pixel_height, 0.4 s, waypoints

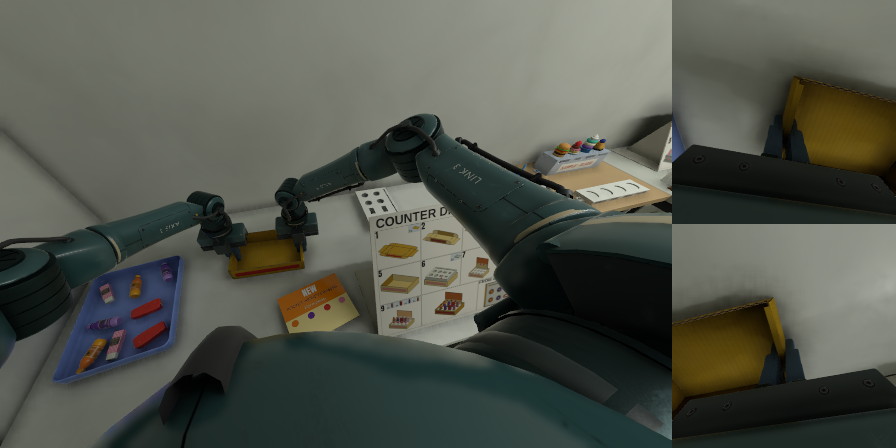R -106 552 417, 1 100 -1, 99 -1 17, 6. L -301 556 385, -1 100 2, 98 1 18, 6. Base. Head -24 47. Camera 572, 0 73 68, 100 0 0

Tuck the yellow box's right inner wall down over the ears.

R301249009499500502499 L235257010500500499499 B500500500 E501500
